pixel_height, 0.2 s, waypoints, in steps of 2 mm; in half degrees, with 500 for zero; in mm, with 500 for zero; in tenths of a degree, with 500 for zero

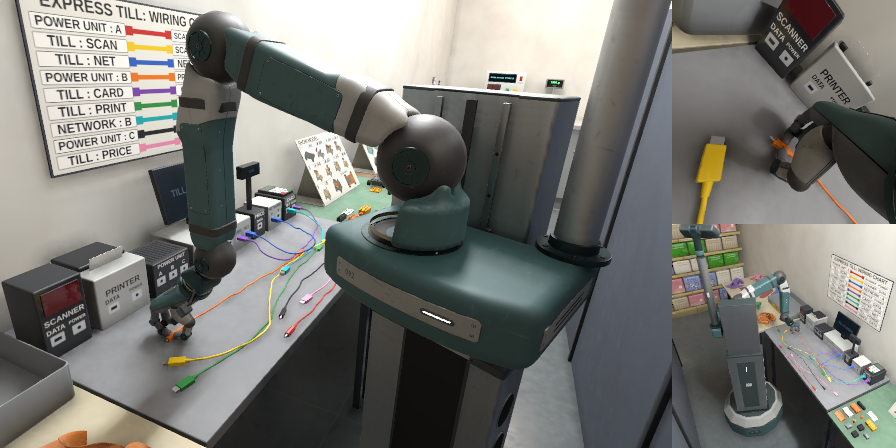R -311 546 719, 2 100 4, -93 0 37, 1, tips 18 35 106, 19 56 107, 6 45 63. Base. Camera 1343, 2 36 93, 100 -5 0

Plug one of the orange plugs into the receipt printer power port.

R164342398495504503499t500502500i500498499m500500502 B500500500
